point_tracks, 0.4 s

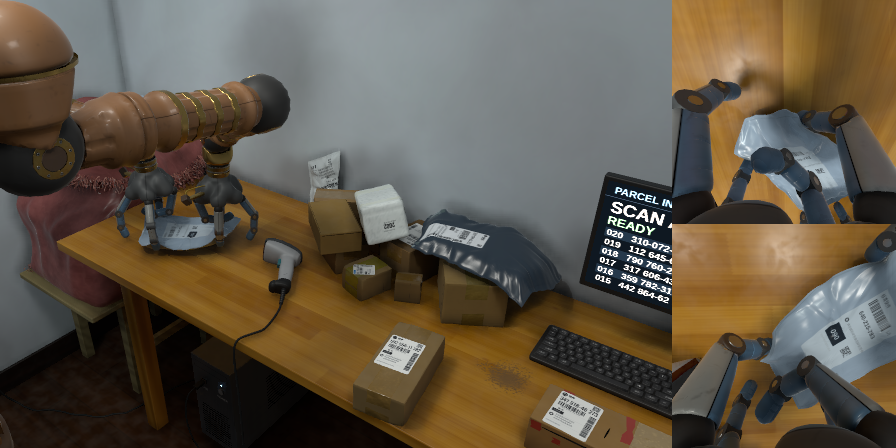R -313 29 1654, -6 88 48, -14 -48 87, 99, tips 0 -29 180, -26 0 113, 0 90 179, -77 0 179. L -488 11 1689, 5 87 49, -14 -48 87, 99, tips 0 36 179, 90 0 179, 0 -82 182, 26 0 113. Camera 875, 0 -87 -49
0: (218.0, 193.8, 1.597)
1: (218.8, 245.1, 1.602)
2: (220.0, 223.2, 1.706)
3: (0.000, -0.029, 0.180)
4: (-0.026, 0.000, 0.113)
5: (0.000, 0.090, 0.179)
6: (-0.077, 0.000, 0.179)
10: (149.7, 188.0, 1.630)
11: (160.4, 217.0, 1.741)
12: (155.5, 237.9, 1.637)
13: (0.000, 0.036, 0.179)
14: (0.090, 0.000, 0.179)
15: (0.000, -0.082, 0.182)
16: (0.026, 0.000, 0.113)

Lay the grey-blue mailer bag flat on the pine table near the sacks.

0: (218.5, 196.9, 1.601)
1: (219.5, 246.5, 1.613)
2: (220.5, 227.1, 1.703)
3: (0.000, -0.027, 0.179)
5: (0.000, 0.087, 0.179)
10: (150.0, 191.0, 1.635)
11: (160.5, 220.7, 1.739)
12: (156.4, 239.3, 1.648)
13: (0.000, 0.035, 0.179)
15: (0.000, -0.079, 0.182)
16: (0.025, 0.000, 0.113)
